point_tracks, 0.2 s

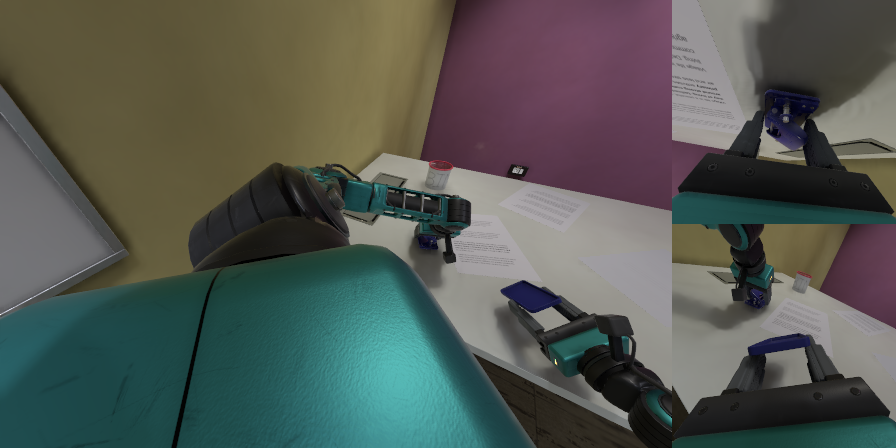R 392 157 467, -5 -41 91, 88 -46 -15, 54. L 283 30 719, 9 25 96, -99 -9 11, 54. Camera 489, 0 -79 -61
0: (594.6, 357.0, 0.358)
1: (512.1, 308.7, 0.473)
2: (549.4, 293.7, 0.461)
10: (440.2, 223.1, 0.603)
11: (414.4, 231.7, 0.723)
12: (439.3, 234.0, 0.714)

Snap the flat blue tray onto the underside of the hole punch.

0: (594.6, 357.0, 0.357)
1: (514.6, 307.7, 0.472)
2: (546.9, 294.7, 0.462)
10: (439.5, 224.8, 0.607)
11: (415.6, 233.2, 0.726)
12: (437.1, 235.2, 0.719)
